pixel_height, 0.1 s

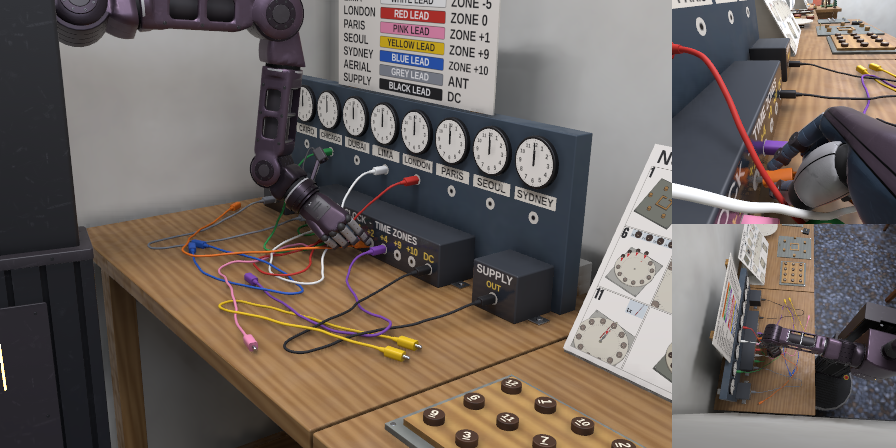R 44 459 1325, 62 74 26, 38 1 -92, 0, tips 7 30 104, 18 47 106, 6 38 53, -9 36 47, -18 35 43. Base. Camera 492, 0 31 95, 100 0 0

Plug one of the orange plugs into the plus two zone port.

R361242030500500500500t507515495i498485494r500499501l500500500 B500500500
